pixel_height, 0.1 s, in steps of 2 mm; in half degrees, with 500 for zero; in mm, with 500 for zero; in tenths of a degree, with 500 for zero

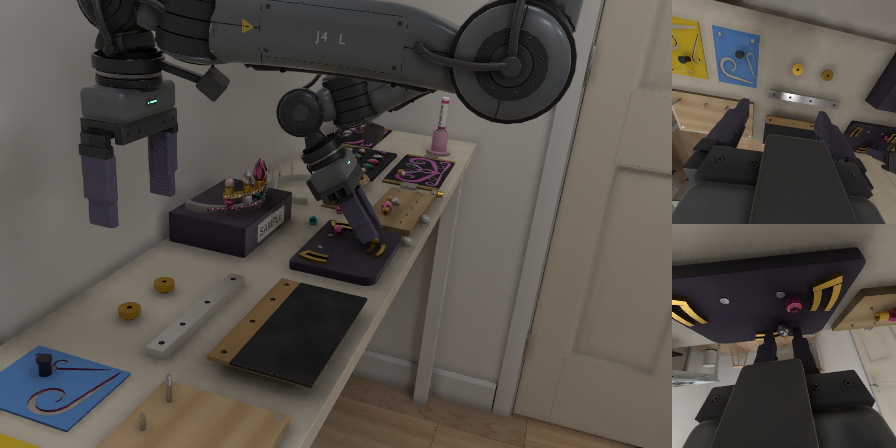R 81 389 922, 56 82 -13, 22 0 98, 26. L -196 256 648, 0 100 0, 33 0 94, 94. Base. Camera 1247, 3 38 92, 100 -8 0

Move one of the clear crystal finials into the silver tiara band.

R367232426500500500500 L134197496
